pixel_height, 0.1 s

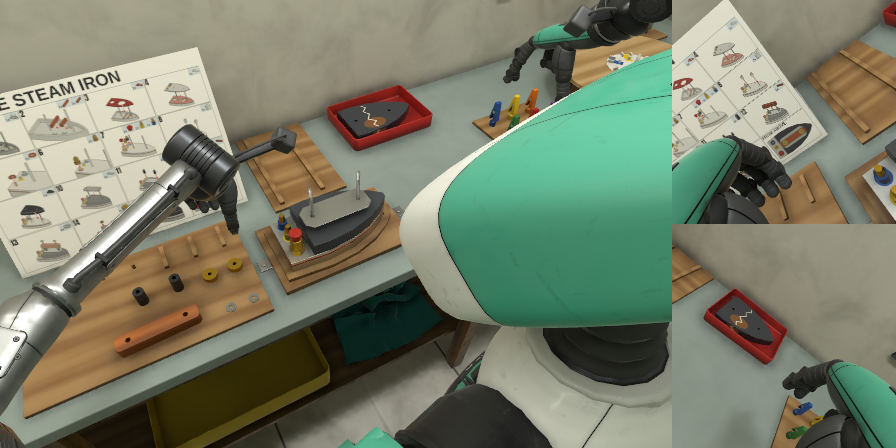R 322 413 652, 0 100 1, -45 -1 89, 96, tips 15 -12 123, 24 106 124, 6 106 125, -10 40 66, -21 40 59. L -180 509 478, 3 100 2, 46 0 -89, 47, tips 15 -17 124, 21 -79 125, 4 -79 125, -13 -77 122, -27 -79 109. Base. Camera 655, -1 75 67, 100 2 0

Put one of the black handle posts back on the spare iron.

R536091242t501499500m500500500r500500500l500500500 L198233122499499502492t500496500i500505500m500505500r500503500l500503500 B500500500
